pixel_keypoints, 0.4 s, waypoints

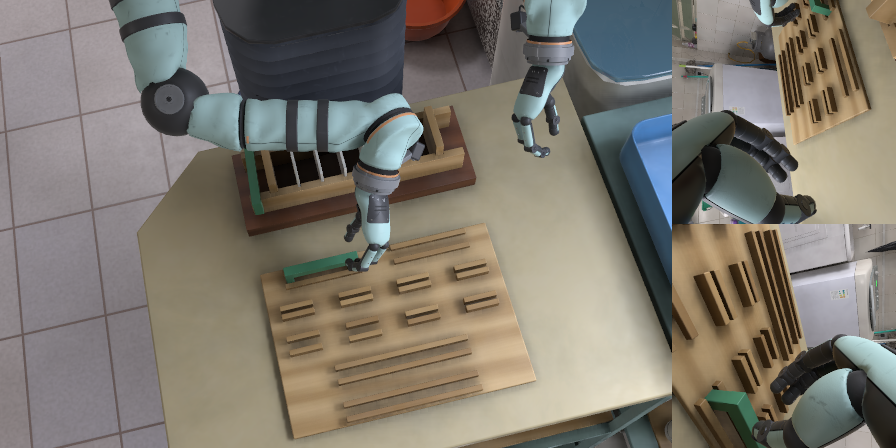R 25 36 1238, -44 45 77, 22 89 -39, 26, tips 13 20 105, 18 59 105, 3 59 105. L 296 -121 1194, 46 62 63, 61 -74 29, 24, tips 13 -21 105, 17 -57 106, 3 -57 105. Base. Camera 1232, -5 -39 -92

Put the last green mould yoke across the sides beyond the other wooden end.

R557493528514528525520565527t500500500 L680278500716353501698390500t500500500i500500500m500500500 B500500500
